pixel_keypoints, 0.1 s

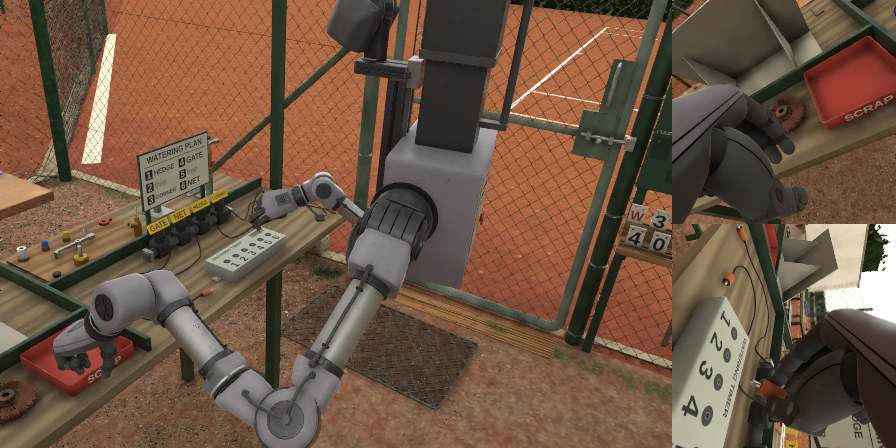R -228 -3 1632, -66 41 63, -64 13 -76, 8, tips 14 35 124, 21 59 126, 5 57 125, -12 42 56, -28 40 51. L -440 262 1013, -6 87 49, 94 21 -27, 32, tips 15 -23 124, 23 -71 125, 5 -70 125, -11 -40 66, -27 -38 59. Base. Camera 893, 7 -89 -46

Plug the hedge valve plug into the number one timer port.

R443481487417501482412503485t502521492i499489496m500491496r500500500l500500501 L248636500272720499246706501t500501500i500500500m500500500r500500500l500500500 B500500500
